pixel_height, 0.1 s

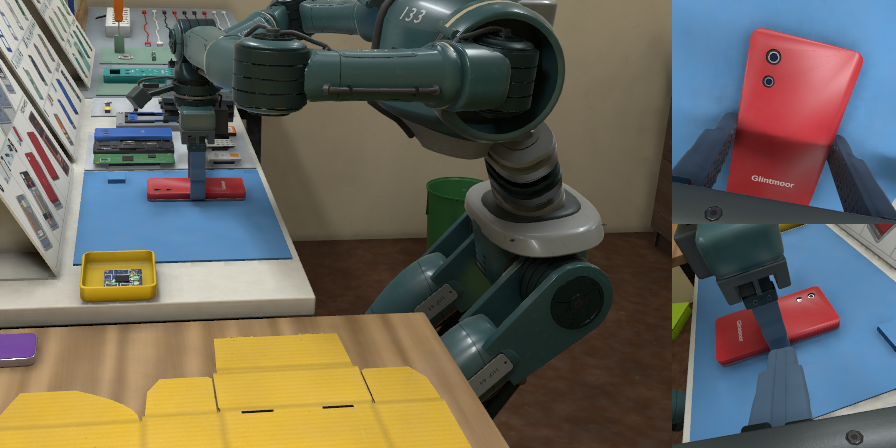R -200 433 1527, 2 46 -89, -100 0 -3, 0. L -184 469 1435, 0 100 0, -17 0 98, 71. Base. Camera 487, 2 34 94, 100 -5 0

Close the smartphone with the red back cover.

R193141053 L195179022501500499490 B500500500
